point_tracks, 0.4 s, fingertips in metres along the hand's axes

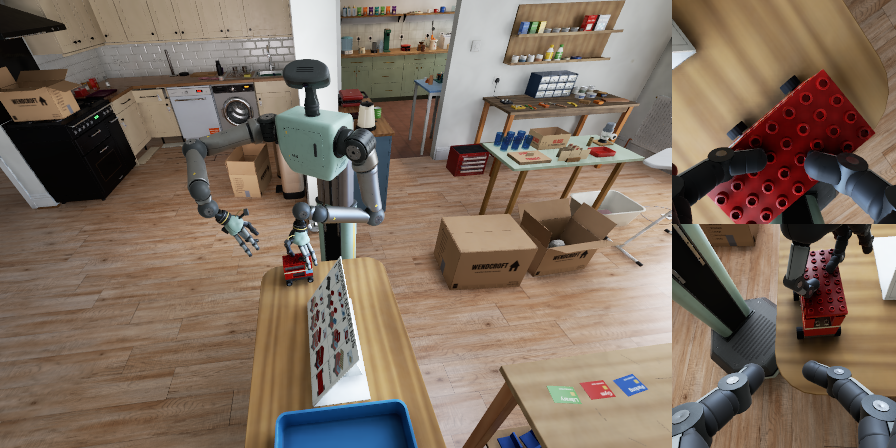R -354 55 1335, 64 50 58, 20 62 -75, 29, tips 0 -25 145, 23 101 131, 0 22 147, -23 101 131. L -178 155 1372, -14 90 42, -83 -34 44, 25, tips 0 24 129, 23 -90 138, 0 -19 131, -23 -90 138. Base. Camera 1883, -3 -79 -61
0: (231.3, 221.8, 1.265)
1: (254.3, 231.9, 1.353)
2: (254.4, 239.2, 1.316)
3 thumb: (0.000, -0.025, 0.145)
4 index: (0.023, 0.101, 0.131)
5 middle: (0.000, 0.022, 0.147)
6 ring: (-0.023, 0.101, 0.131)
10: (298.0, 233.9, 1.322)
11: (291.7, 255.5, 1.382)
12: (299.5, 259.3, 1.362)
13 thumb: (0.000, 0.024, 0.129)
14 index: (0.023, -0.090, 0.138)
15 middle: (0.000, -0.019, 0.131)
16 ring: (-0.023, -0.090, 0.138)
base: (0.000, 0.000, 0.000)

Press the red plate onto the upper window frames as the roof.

0: (231.3, 221.8, 1.264)
1: (254.3, 231.9, 1.353)
2: (254.3, 239.2, 1.316)
4 index: (0.023, 0.103, 0.129)
6 ring: (-0.023, 0.103, 0.129)
10: (297.9, 233.3, 1.320)
11: (292.9, 255.5, 1.377)
12: (298.2, 258.1, 1.364)
13 thumb: (0.000, 0.020, 0.128)
14 index: (0.023, -0.086, 0.141)
15 middle: (0.000, -0.013, 0.129)
16 ring: (-0.023, -0.086, 0.141)
